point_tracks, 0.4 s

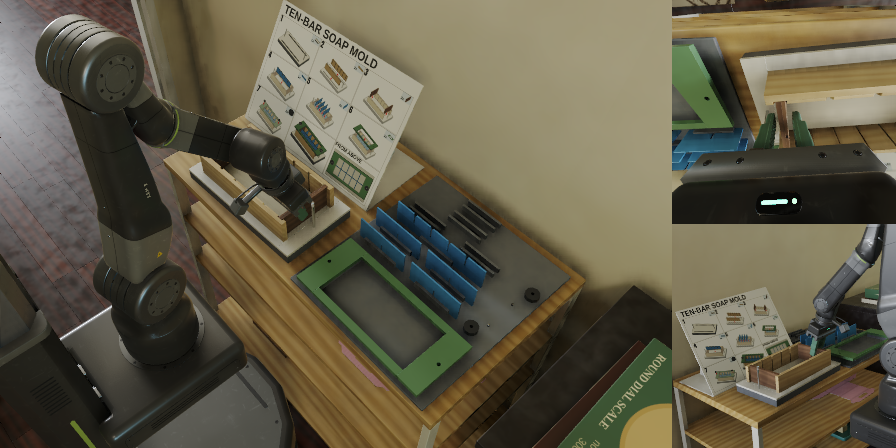R -81 -29 1345, 24 42 88, -69 -56 45, 23. Base. Camera 1824, 0 -63 -78
0: (277.1, 181.0, 1.240)
1: (302.7, 214.7, 1.335)
2: (288.6, 203.0, 1.355)
base: (0.000, 0.000, 0.000)

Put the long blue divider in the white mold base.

0: (276.3, 175.8, 1.226)
1: (302.1, 210.1, 1.321)
2: (288.1, 198.8, 1.341)
